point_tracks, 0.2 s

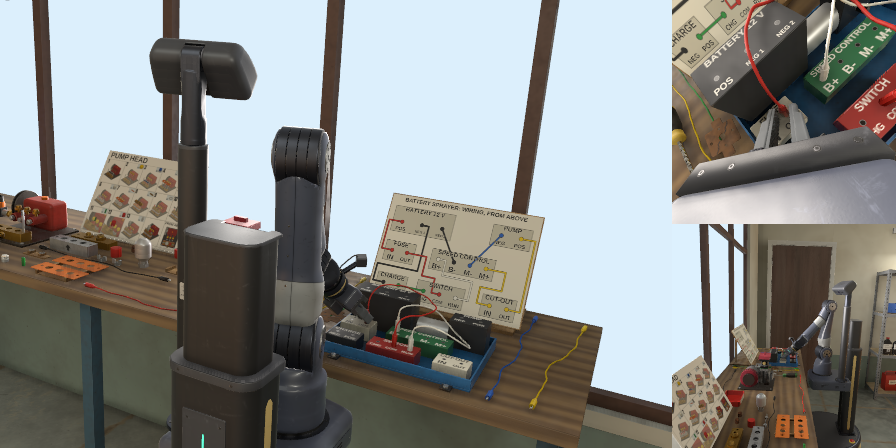R 67 218 1558, 54 61 58, 56 26 -79, 18. Base. Camera 674, 7 -96 -26
0: (336.0, 286.8, 1.488)
1: (358.4, 311.8, 1.573)
2: (367.7, 317.7, 1.543)
base: (0.000, 0.000, 0.000)

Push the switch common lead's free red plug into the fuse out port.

0: (335.9, 286.9, 1.488)
1: (357.5, 311.3, 1.576)
2: (368.6, 318.3, 1.541)
